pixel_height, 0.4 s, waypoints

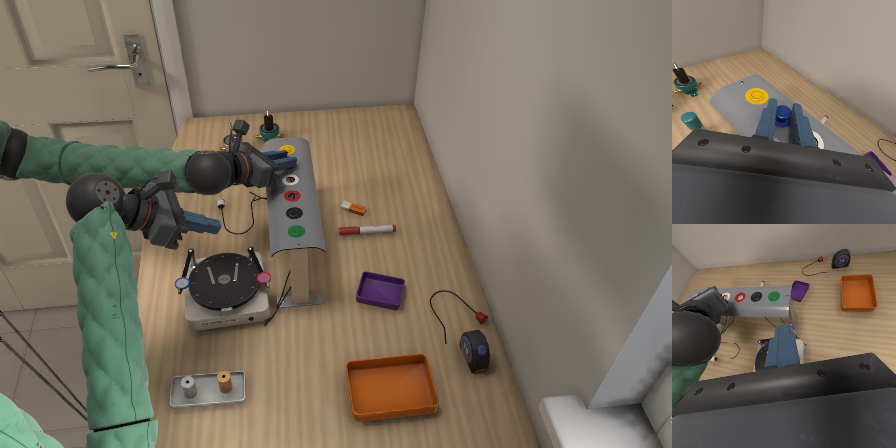R -208 796 786, 75 58 32, 39 1 -92, 0. L -97 880 1077, 68 35 64, 69 0 -73, 21. Base. Camera 1078, 1 71 71, 100 -1 0

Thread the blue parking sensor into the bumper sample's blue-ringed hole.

R212225282 L286159194500500500480 B500500500
